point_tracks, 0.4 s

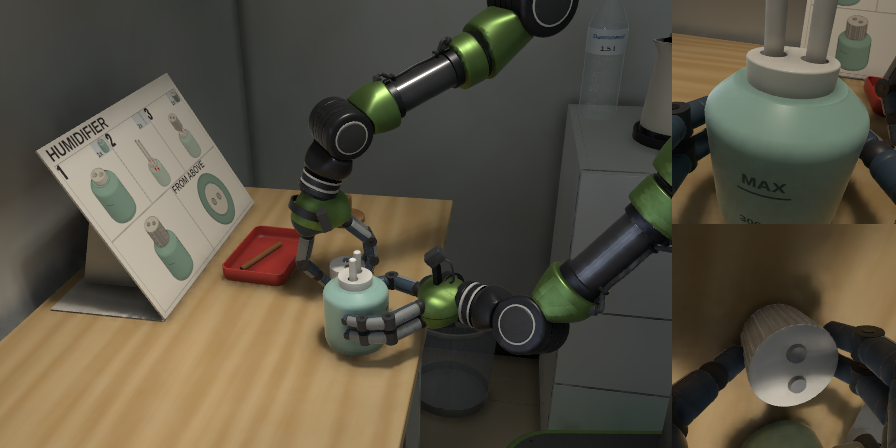R 14 75 1098, 33 82 47, 93 -38 1, 49, tips 0 -33 145, 12 33 147, -12 34 147. L 29 113 971, -99 9 14, 9 -45 89, 82, tips 0 50 145, 12 -49 146, -12 -49 146. Base. Camera 589, -4 -89 -44
0: (318.1, 206.9, 1.042)
1: (323.8, 279.1, 1.097)
2: (364.8, 262.4, 1.098)
3: (0.000, -0.033, 0.145)
4: (0.012, 0.033, 0.147)
5: (-0.012, 0.034, 0.147)
10: (443.4, 298.9, 0.954)
11: (358.0, 285.6, 1.016)
12: (353.4, 326.4, 0.925)
13: (0.000, 0.050, 0.145)
14: (0.012, -0.049, 0.146)
15: (-0.012, -0.049, 0.146)
base: (0.000, 0.000, 0.000)

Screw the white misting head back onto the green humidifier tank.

0: (318.0, 200.8, 1.036)
1: (328.2, 271.8, 1.092)
2: (360.4, 258.7, 1.093)
3: (0.000, -0.017, 0.141)
4: (0.012, 0.020, 0.144)
5: (-0.012, 0.020, 0.144)
10: (443.5, 298.8, 0.953)
11: (357.8, 288.3, 1.009)
12: (353.8, 323.1, 0.932)
13: (0.000, 0.023, 0.143)
14: (0.012, -0.027, 0.143)
15: (-0.012, -0.028, 0.143)
